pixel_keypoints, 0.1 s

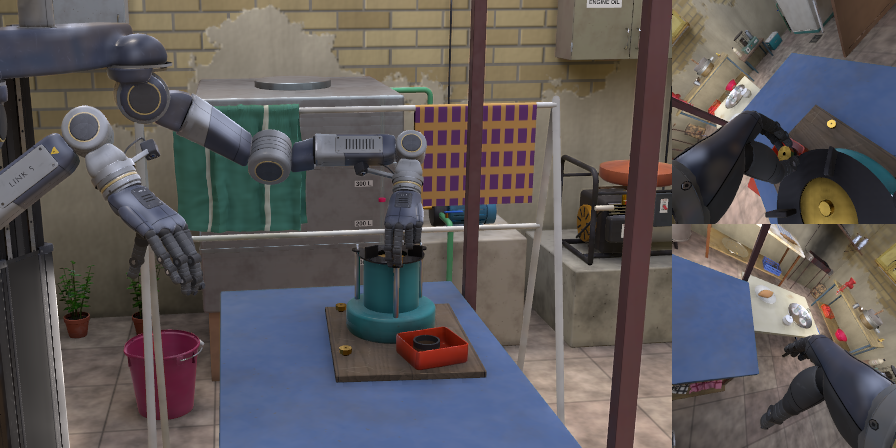R -251 78 1289, 0 97 26, 88 12 -46, 96, tips 15 -12 123, 21 106 124, 4 106 125, -13 107 122, -28 104 102. L 123 71 1819, 0 97 26, 19 -26 95, 17, tips 22 -32 124, 24 -63 126, 6 -64 125, -10 -42 56, -22 -42 51. Base. Camera 735, -1 -97 -26

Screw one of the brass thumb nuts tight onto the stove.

R325459500299569500361586500 L559466500559546502558555498t500504500i500497500m500497500r500501500l500500500 B500500500
